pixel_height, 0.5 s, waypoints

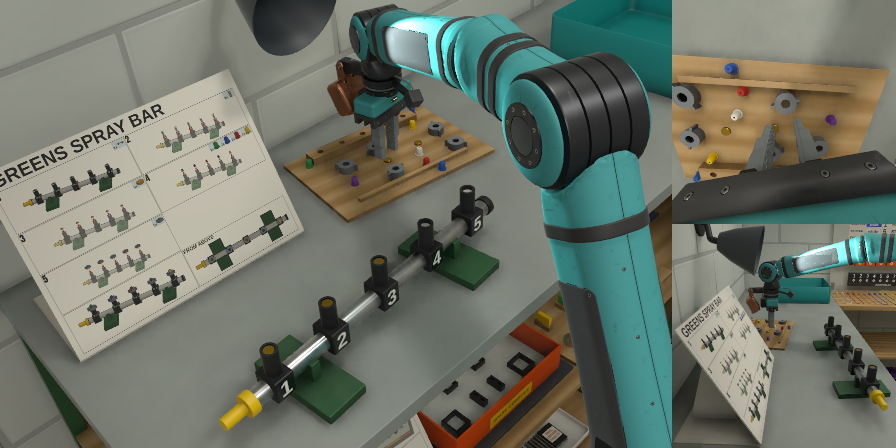R 17 726 1157, -1 100 0, -65 -1 -76, 27. Base. Camera 782, -6 61 79, 99 10 0

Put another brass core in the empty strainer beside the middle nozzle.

R386146041500500499500 B500500500
